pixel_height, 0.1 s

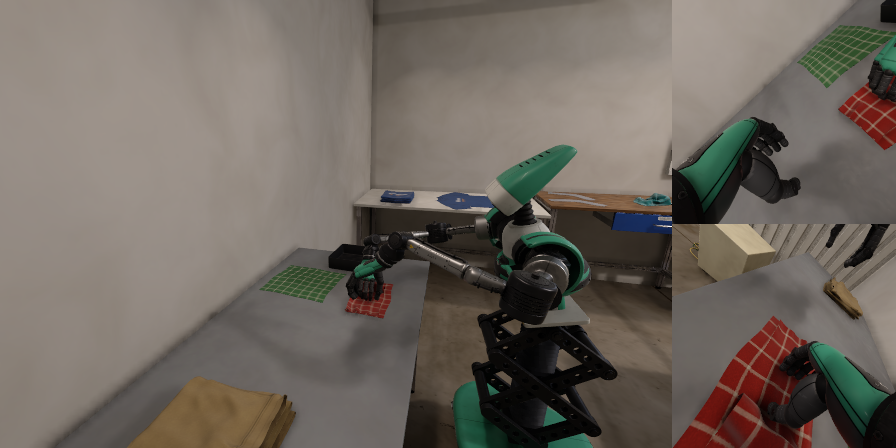R 132 665 1221, 0 100 -1, -28 -1 -96, 50, tips 15 14 124, 21 79 125, 4 79 125, -13 79 121, -28 82 109. L 89 508 931, 0 100 -1, 93 0 -38, 50, tips 15 -14 124, 21 -79 125, 4 -79 125, -13 -79 121, -27 -82 110. Base. Camera 681, 0 29 96, 100 1 0

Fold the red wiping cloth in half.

R369294010500500500484t501515498i500492499m500496499r500494500l500495500 L365293172500500500501t500500500i500499500m500500500r500500500l500500500 B500500500
